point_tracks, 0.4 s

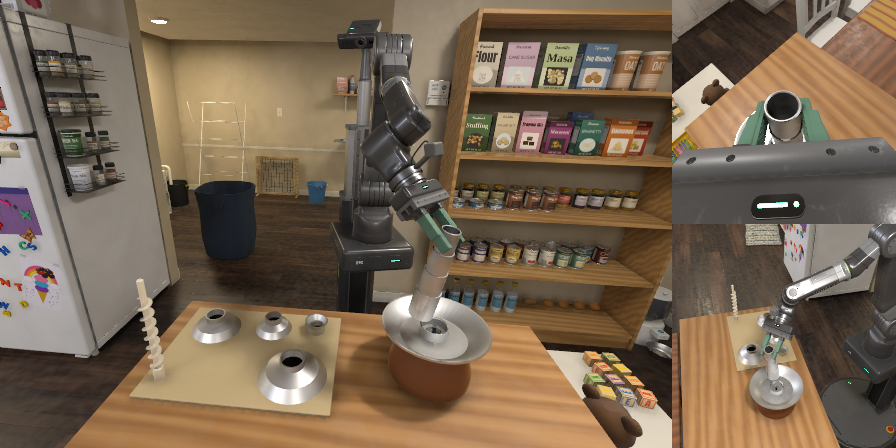R 206 32 593, 50 82 -28, -73 22 -64, 36. Base. Camera 565, 3 -94 -35
0: (411.7, 188.2, 0.627)
1: (456.7, 237.1, 0.611)
2: (441.0, 245.0, 0.576)
base: (0.000, 0.000, 0.000)

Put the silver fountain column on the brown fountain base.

0: (426.0, 198.4, 0.640)
1: (469.3, 247.2, 0.621)
2: (457.4, 254.0, 0.592)
